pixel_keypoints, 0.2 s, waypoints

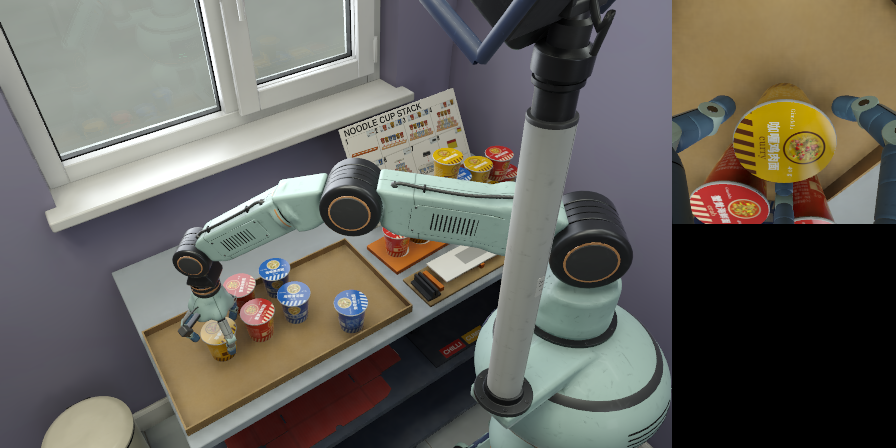R -261 246 1190, 4 76 65, -61 -50 62, 91, tips 0 -54 146, 46 26 146, -46 27 146. Base. Camera 1014, -4 -76 -65

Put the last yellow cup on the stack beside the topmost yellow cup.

R374608500397686498371637501t500500500i501501500m499500500 B500500500
